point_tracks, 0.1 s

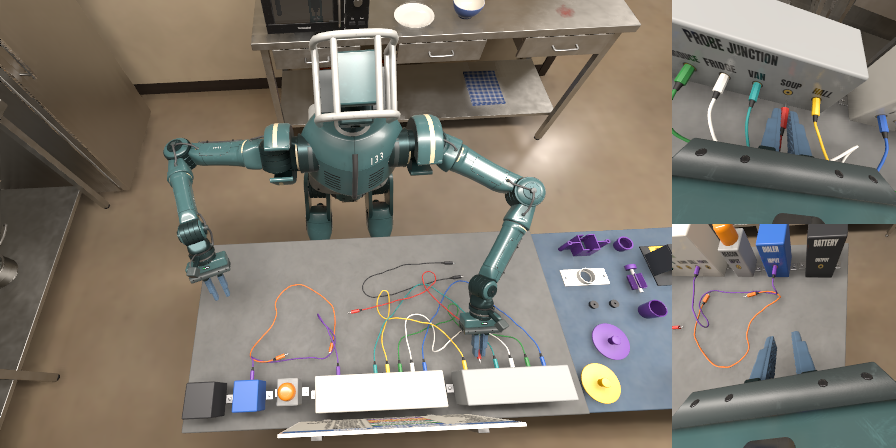R -339 206 1011, 24 88 41, -94 32 -13, 22. L 430 384 1030, 4 97 23, -100 5 -3, 11. Base. Camera 1159, -2 -45 -89
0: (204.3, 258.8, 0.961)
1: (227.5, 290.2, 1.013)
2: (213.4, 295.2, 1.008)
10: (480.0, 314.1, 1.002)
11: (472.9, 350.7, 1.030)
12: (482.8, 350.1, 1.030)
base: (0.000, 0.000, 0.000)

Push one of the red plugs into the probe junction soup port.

0: (204.4, 258.7, 0.961)
1: (227.6, 290.1, 1.014)
2: (213.5, 295.1, 1.008)
10: (480.4, 317.0, 1.001)
11: (475.0, 353.5, 1.028)
12: (481.5, 353.1, 1.029)
